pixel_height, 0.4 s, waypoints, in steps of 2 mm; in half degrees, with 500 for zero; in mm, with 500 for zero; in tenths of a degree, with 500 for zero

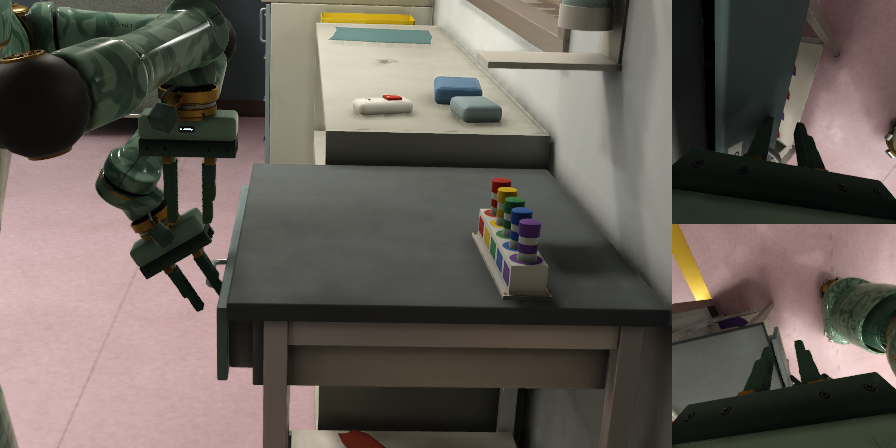R -164 367 1128, 0 100 0, -100 0 -3, 30. L -171 568 1348, 53 85 2, -85 53 -2, 30. Base. Camera 1258, 1 32 95, 100 -3 0

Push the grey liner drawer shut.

R190211445500501500500 L217296344500500501501 B500500500
